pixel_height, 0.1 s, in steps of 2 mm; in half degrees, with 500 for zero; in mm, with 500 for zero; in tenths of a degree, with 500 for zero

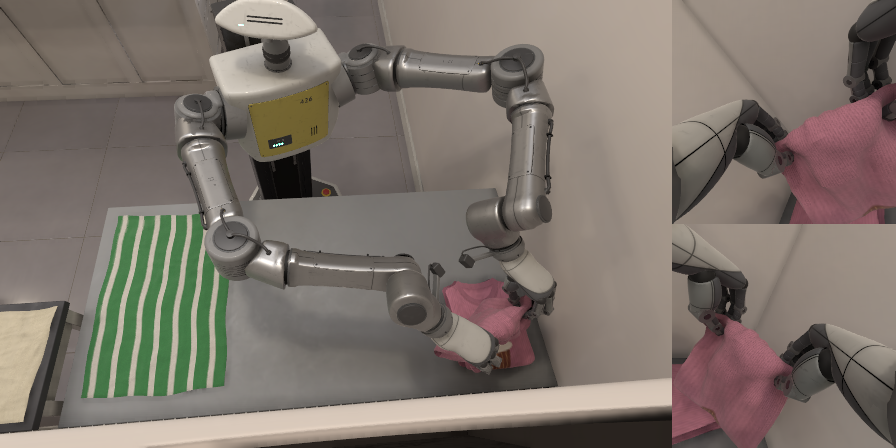R 311 785 110, 36 93 -6, 76 -33 -55, 6, tips 18 44 132, 25 66 136, 7 67 135, -12 63 132. L 426 785 194, 21 94 -26, -68 33 66, 6, tips 18 -44 132, 24 -65 135, 6 -66 135, -11 -62 132. Base. Camera 1844, 3 89 45, 100 -3 0

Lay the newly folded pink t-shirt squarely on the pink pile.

R482349529499509496494t503528486i497479492m499489495r500498499 L532314529498507498494t503472486i498519492m500510496r500502499 B500500500
